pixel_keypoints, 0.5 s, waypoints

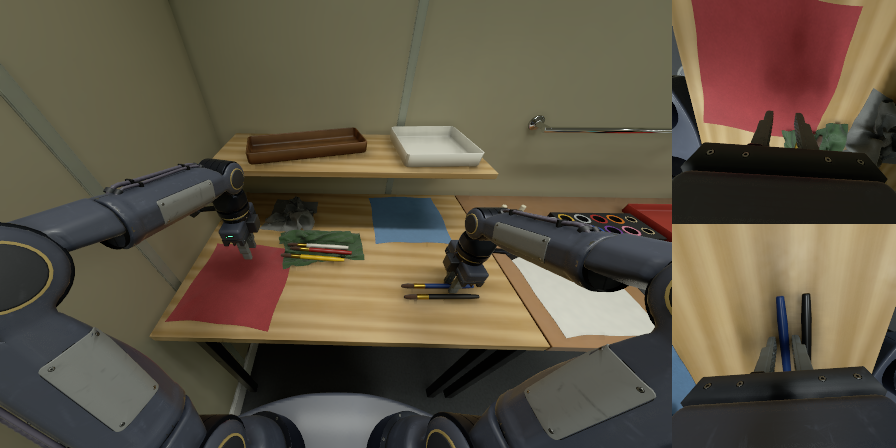R 315 165 613, 0 74 67, 0 67 -74, 22. L -234 69 606, 0 74 67, 0 -67 74, 30. Base. Head 0 42. Camera 550, 0 -74 -67

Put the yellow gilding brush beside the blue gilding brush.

R630534470610568475615588473 L400486500 B500500500 E500500
